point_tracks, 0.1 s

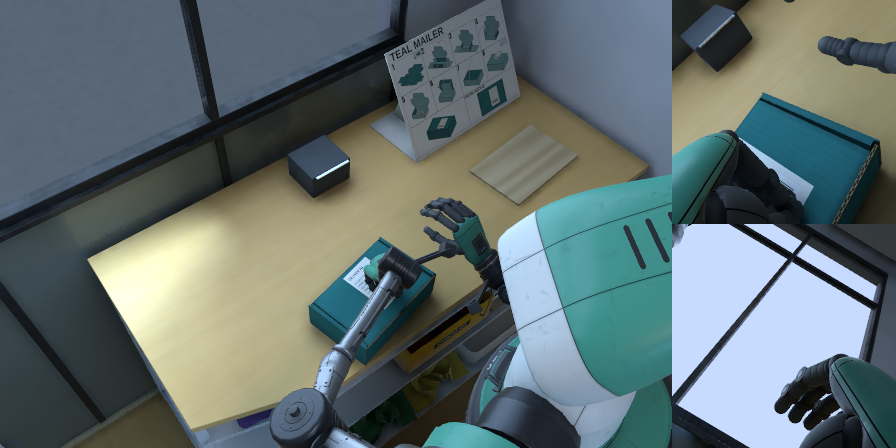R 197 -5 1332, -74 -37 56, -16 -71 -68, 42, tips 15 19 124, 21 75 125, 4 75 125, -12 76 121, -27 77 110. L 129 140 1317, 18 69 70, 32 63 -70, 0, tips 13 -42 124, 21 -47 124, 4 -49 124, -12 -49 121, -28 -53 109. Base. Camera 1205, 0 -62 -78
0: (476.0, 242.6, 1.264)
1: (428.2, 230.7, 1.353)
2: (426.4, 210.0, 1.311)
3: (0.015, 0.019, 0.124)
4: (0.021, 0.075, 0.125)
5: (0.004, 0.075, 0.125)
6: (-0.012, 0.076, 0.121)
7: (-0.027, 0.077, 0.110)
10: (389.2, 252.2, 1.233)
11: (397.9, 292.9, 1.310)
12: (394.2, 286.2, 1.324)
13: (0.013, -0.042, 0.124)
14: (0.021, -0.047, 0.124)
15: (0.004, -0.049, 0.124)
16: (-0.012, -0.049, 0.121)
17: (-0.028, -0.053, 0.109)
base: (0.000, 0.000, 0.000)

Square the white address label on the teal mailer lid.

0: (475.7, 241.2, 1.266)
1: (428.1, 229.4, 1.355)
2: (426.3, 208.6, 1.313)
3: (0.015, 0.018, 0.124)
7: (-0.027, 0.078, 0.110)
10: (390.1, 254.6, 1.234)
11: (399.5, 294.8, 1.311)
12: (395.6, 288.2, 1.325)
13: (0.015, -0.046, 0.122)
14: (0.021, -0.049, 0.124)
15: (0.003, -0.051, 0.125)
16: (-0.013, -0.051, 0.122)
